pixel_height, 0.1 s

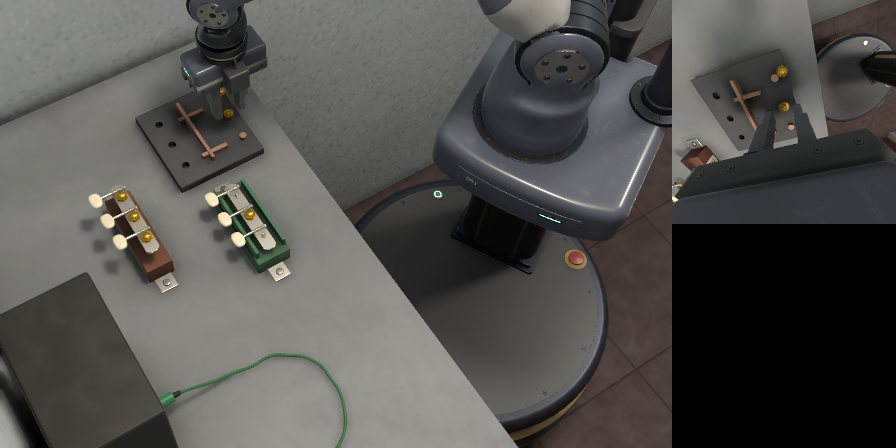R -116 1062 833, 0 100 0, 84 0 54, 28. Camera 1116, 3 86 51, 100 -4 0

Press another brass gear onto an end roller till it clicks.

R228105050500500500497
